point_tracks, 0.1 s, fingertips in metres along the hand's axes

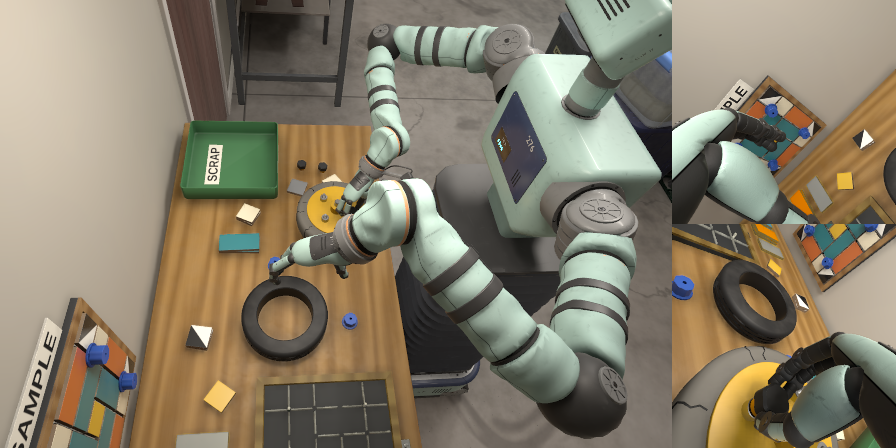R 40 -34 1106, -9 55 83, -77 49 -40, 21, tips 14 23 104, 20 57 106, 6 56 105. L -38 75 657, -8 56 83, 99 -1 11, 81, tips 13 10 103, 20 -89 104, 5 -89 105. Base. Camera 1898, 9 -56 -83
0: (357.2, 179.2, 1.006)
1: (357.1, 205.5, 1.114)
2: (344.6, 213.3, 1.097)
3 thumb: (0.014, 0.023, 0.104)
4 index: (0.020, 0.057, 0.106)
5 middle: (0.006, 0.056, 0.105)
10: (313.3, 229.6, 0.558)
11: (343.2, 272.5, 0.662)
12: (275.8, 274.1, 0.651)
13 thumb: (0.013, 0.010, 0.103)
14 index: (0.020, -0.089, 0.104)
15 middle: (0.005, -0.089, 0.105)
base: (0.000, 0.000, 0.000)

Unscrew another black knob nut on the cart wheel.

0: (356.7, 179.0, 1.007)
1: (353.0, 205.6, 1.113)
2: (348.7, 213.1, 1.099)
3 thumb: (0.014, 0.034, 0.101)
4 index: (0.019, 0.049, 0.104)
5 middle: (0.006, 0.050, 0.103)
10: (313.3, 230.0, 0.557)
11: (343.1, 272.8, 0.662)
12: (275.7, 274.5, 0.651)
